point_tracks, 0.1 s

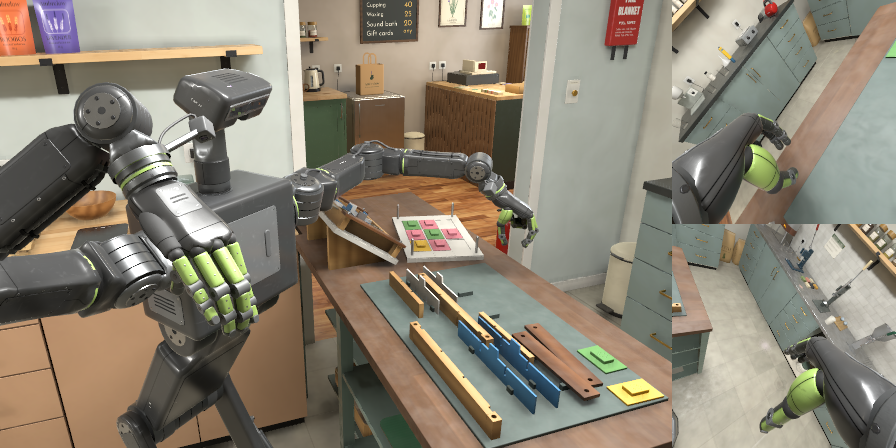R -141 85 592, 3 93 37, 80 20 -57, 96, tips 15 -12 123, 21 106 124, 4 106 125, -13 107 122, -28 104 102. L 474 45 1398, 3 93 36, -99 -3 15, 35, tips 15 -22 124, 23 -72 126, 6 -72 126, -10 -40 66, -21 -39 60. Base. Camera 687, -3 -93 -36
0: (196.4, 197.5, 0.548)
1: (177.2, 285.1, 0.625)
2: (246.0, 314.2, 0.559)
3: (0.015, -0.012, 0.123)
4: (0.021, 0.106, 0.124)
5: (0.004, 0.106, 0.125)
6: (-0.013, 0.107, 0.122)
7: (-0.028, 0.104, 0.102)
10: (518.3, 197.0, 1.355)
11: (503.1, 239.8, 1.402)
12: (524.8, 240.5, 1.394)
13: (0.015, -0.022, 0.124)
14: (0.023, -0.072, 0.126)
15: (0.006, -0.072, 0.126)
16: (-0.010, -0.040, 0.066)
17: (-0.021, -0.039, 0.060)
base: (0.000, 0.000, 0.000)

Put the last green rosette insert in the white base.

0: (197.2, 197.7, 0.548)
1: (177.8, 285.3, 0.625)
2: (246.8, 314.4, 0.559)
10: (530.2, 203.1, 1.304)
11: (514.2, 247.5, 1.349)
12: (536.3, 247.7, 1.345)
16: (-0.010, -0.041, 0.065)
